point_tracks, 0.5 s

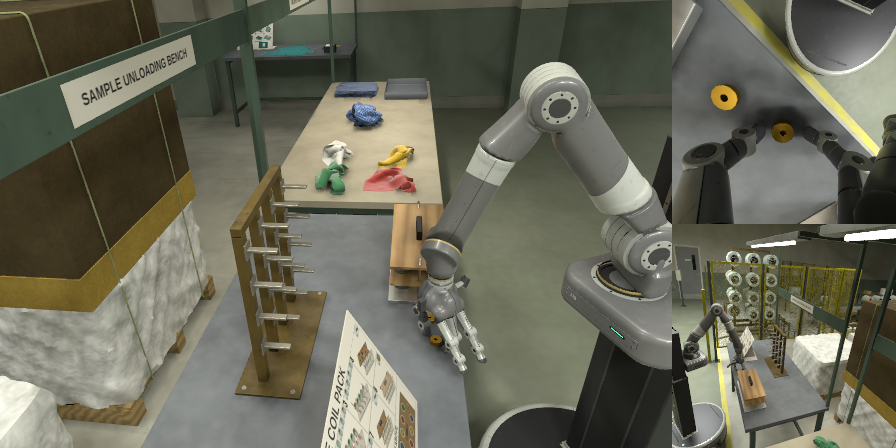R 260 294 1222, 5 87 50, 53 40 -75, 49, tips 0 -37 176, 30 124 157, 0 35 178, -30 124 157. Base. Camera 902, -5 -87 -50
0: (437.9, 300.1, 1.162)
1: (426.2, 328.9, 1.248)
2: (444.7, 344.4, 1.196)
3: (0.000, -0.037, 0.176)
4: (0.030, 0.124, 0.157)
5: (0.000, 0.035, 0.178)
6: (-0.030, 0.124, 0.157)
base: (0.000, 0.000, 0.000)

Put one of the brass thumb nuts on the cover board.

0: (438.2, 300.3, 1.163)
1: (429.0, 331.3, 1.240)
2: (442.0, 342.1, 1.204)
3: (0.000, -0.025, 0.176)
5: (0.000, 0.023, 0.178)
